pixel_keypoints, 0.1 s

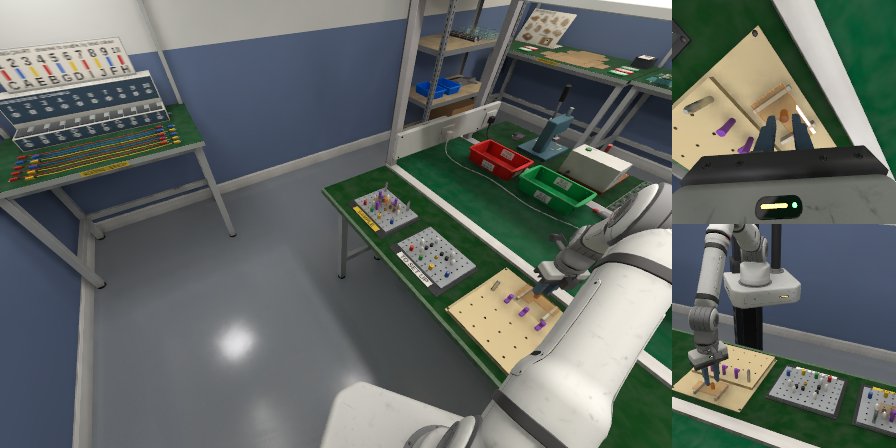R 627 202 832, -1 70 71, 100 -1 2, 23. Base. Camera 1551, 0 -70 -72

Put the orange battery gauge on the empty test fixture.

R728563502 B500500500
